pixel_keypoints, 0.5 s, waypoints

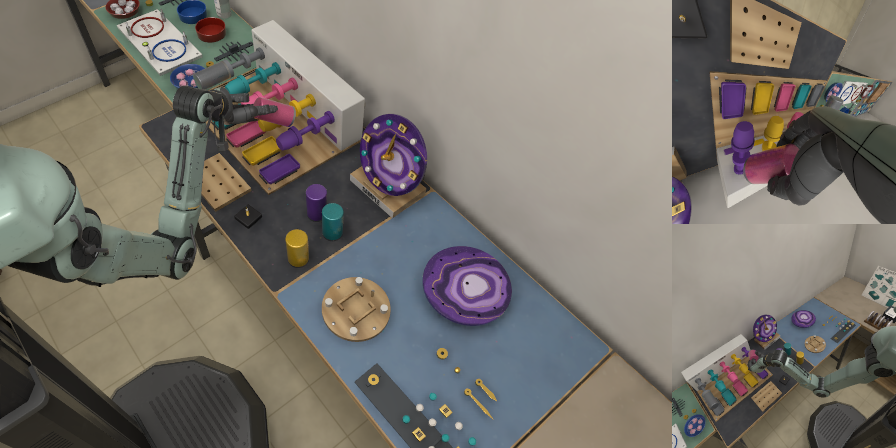R -184 -294 1382, 83 -19 53, -55 -9 83, 46, tips 19 24 149, 32 89 150, 7 89 150, -13 52 68. Base. Camera 1210, 1 -57 -82

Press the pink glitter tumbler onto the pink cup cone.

R348377578383334562381342555t505551480i496471492m500474490r500500500 B500500500
